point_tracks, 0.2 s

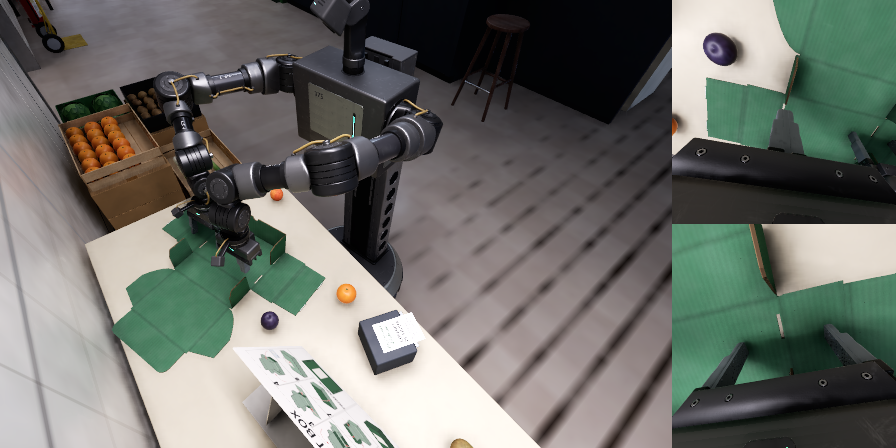R -430 44 1158, -15 80 58, -84 -41 36, 106. L -252 120 961, -3 68 73, -85 -40 35, 0. Base. Camera 921, 1 -66 -75
0: (203.0, 206.4, 1.088)
1: (219.4, 244.5, 1.136)
2: (192.6, 228.3, 1.180)
10: (236.0, 238.3, 0.873)
11: (241.2, 264.9, 0.964)
12: (246.7, 268.2, 0.957)
base: (0.000, 0.000, 0.000)

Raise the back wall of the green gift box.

0: (206.4, 208.7, 1.108)
1: (221.1, 246.8, 1.151)
2: (194.4, 231.0, 1.196)
10: (222.0, 253.4, 0.850)
11: (227.4, 280.7, 0.938)
12: (232.9, 284.1, 0.931)
